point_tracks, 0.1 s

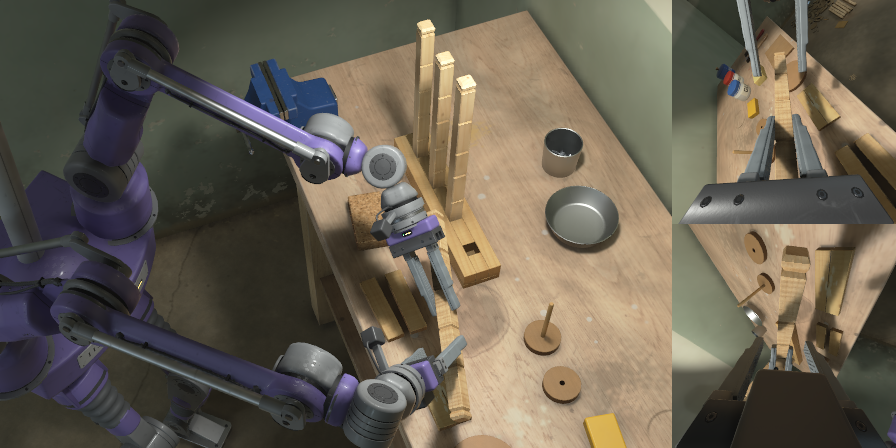R 156 190 1438, 45 -24 86, -80 33 51, 60. L 170 128 1502, 40 92 3, -80 33 51, 23. Camera 1451, -4 -58 -81
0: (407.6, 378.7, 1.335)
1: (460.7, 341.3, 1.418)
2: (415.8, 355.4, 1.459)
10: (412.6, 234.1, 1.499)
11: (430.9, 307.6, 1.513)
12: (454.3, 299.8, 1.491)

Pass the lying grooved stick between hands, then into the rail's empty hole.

0: (409.3, 377.2, 1.340)
1: (462.2, 340.2, 1.423)
2: (417.3, 354.1, 1.463)
10: (412.7, 234.1, 1.499)
11: (437.2, 305.6, 1.507)
12: (448.0, 302.0, 1.497)
